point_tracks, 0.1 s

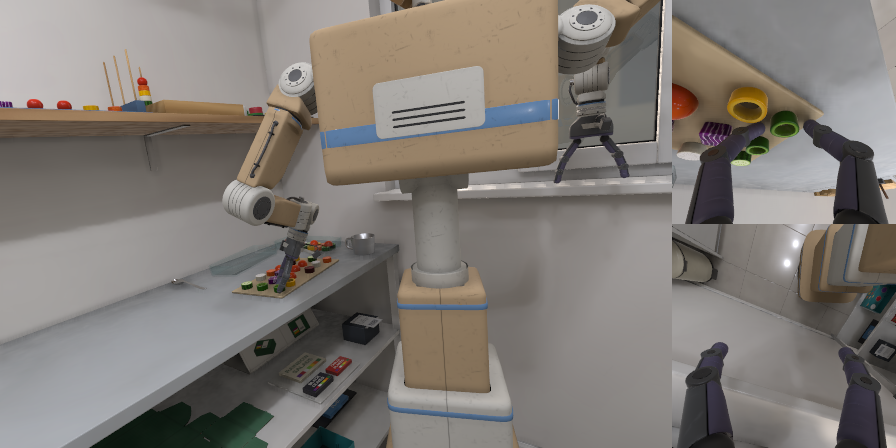R 651 -125 910, 11 98 18, -96 6 29, 126, tips 0 -74 146, 0 74 147. L -169 184 1073, -33 94 3, 22 11 -97, 44, tips 0 31 146, 0 -30 146. Base. Camera 381, -12 -98 -18
0: (589.8, 126.2, 0.888)
1: (623.0, 171.4, 0.889)
2: (556.7, 177.0, 0.931)
3: (0.000, -0.074, 0.146)
4: (0.000, 0.074, 0.147)
10: (291.8, 246.7, 1.069)
11: (279.5, 287.1, 1.041)
12: (278.2, 281.2, 1.104)
13: (0.000, 0.031, 0.146)
14: (0.000, -0.030, 0.146)
base: (0.000, 0.000, 0.000)

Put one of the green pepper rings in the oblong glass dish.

0: (589.6, 126.2, 0.889)
1: (622.8, 171.4, 0.889)
2: (556.5, 177.0, 0.931)
10: (291.8, 246.7, 1.069)
11: (279.4, 286.8, 1.045)
12: (278.2, 281.7, 1.100)
13: (0.000, 0.026, 0.146)
14: (0.000, -0.026, 0.147)
